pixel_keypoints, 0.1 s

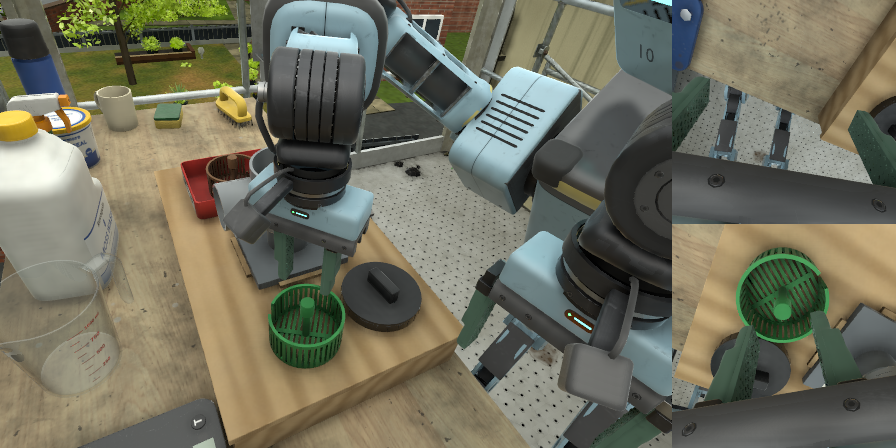R -33 57 444, -9 76 65, -92 -31 23, 42. L 161 133 324, -8 76 64, -64 -54 55, 110. Base. Camera 530, 8 -76 -65

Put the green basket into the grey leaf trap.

R474459523494597518446570517 L768595500 B500500500
